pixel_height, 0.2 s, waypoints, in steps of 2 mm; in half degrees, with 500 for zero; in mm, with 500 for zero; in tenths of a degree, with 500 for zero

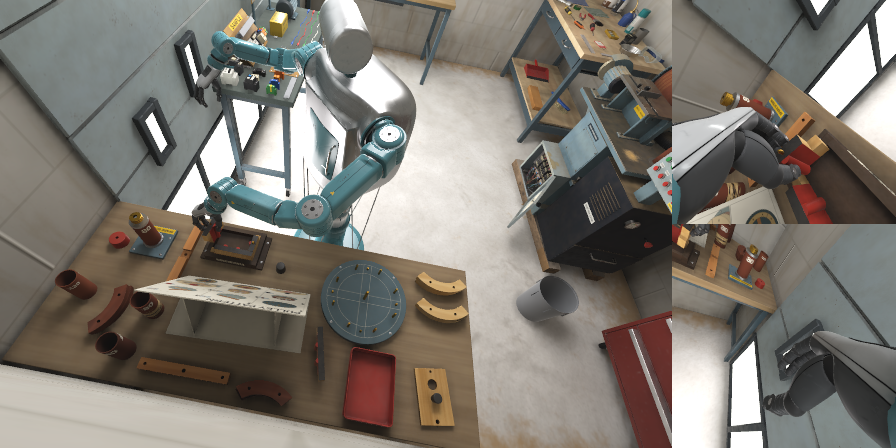R -422 815 1101, 0 100 1, -76 0 -65, 45, tips 15 17 125, 21 77 126, 4 77 125. L -321 910 551, 10 98 -16, 97 -13 -18, 20, tips 14 -27 124, 21 -62 126, 4 -62 125. Base. Camera 1877, 10 83 55, 99 -11 0

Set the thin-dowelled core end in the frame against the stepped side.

R211100531500500500501t500500500i500500500m500500500 L212228479500500501486t502483495i499513496m500505498 B500500500
